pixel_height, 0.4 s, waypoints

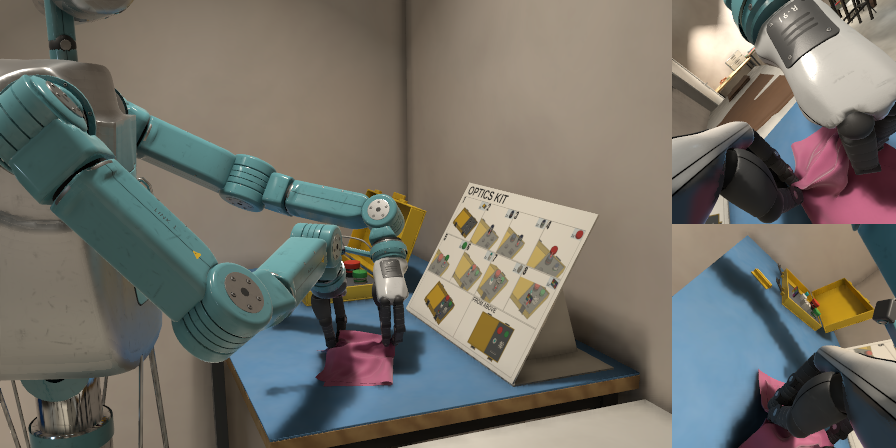R -19 436 1177, 9 100 0, 16 -1 99, 0, tips 15 39 124, 21 47 124, 3 45 125. L 77 433 1165, 0 100 -2, -13 2 99, 0, tips 16 -32 123, 20 -45 123, 4 -44 124. Base. Camera 480, -1 19 98, 100 3 0

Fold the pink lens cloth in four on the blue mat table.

R332330061500500500500t502518493i497486493m502494497 L388330063t501484495i499510495m501504498 B500500500
